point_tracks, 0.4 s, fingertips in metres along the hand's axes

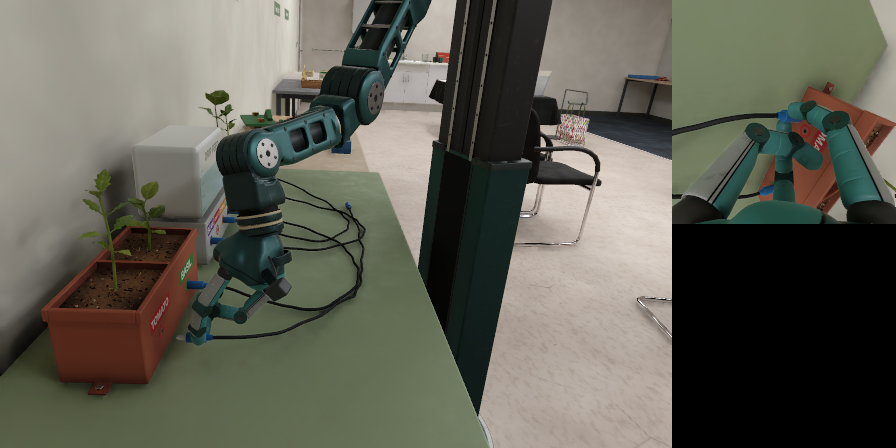R -172 146 633, -52 85 8, -85 -51 -11, 21, tips 0 29 107, 12 7 154, -12 7 154. Base. Camera 434, 5 -93 -37
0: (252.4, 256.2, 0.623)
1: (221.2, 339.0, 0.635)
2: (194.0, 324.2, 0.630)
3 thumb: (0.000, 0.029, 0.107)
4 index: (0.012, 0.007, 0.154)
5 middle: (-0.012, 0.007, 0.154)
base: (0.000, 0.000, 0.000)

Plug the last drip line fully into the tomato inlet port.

0: (240.7, 260.7, 0.627)
1: (204.8, 340.3, 0.638)
2: (187.4, 330.8, 0.635)
4 index: (-0.001, -0.001, 0.147)
5 middle: (0.001, 0.000, 0.147)
